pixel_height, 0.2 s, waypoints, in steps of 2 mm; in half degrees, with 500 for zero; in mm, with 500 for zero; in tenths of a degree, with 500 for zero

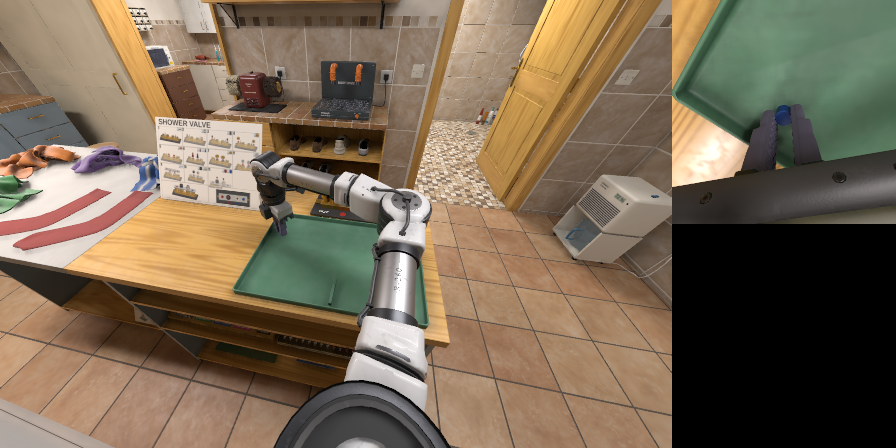R -177 497 526, 0 100 1, 67 1 -74, 15. Base. Camera 1381, 0 67 74, 100 0 0

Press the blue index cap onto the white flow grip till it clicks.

R282226446500500500485 B500500500
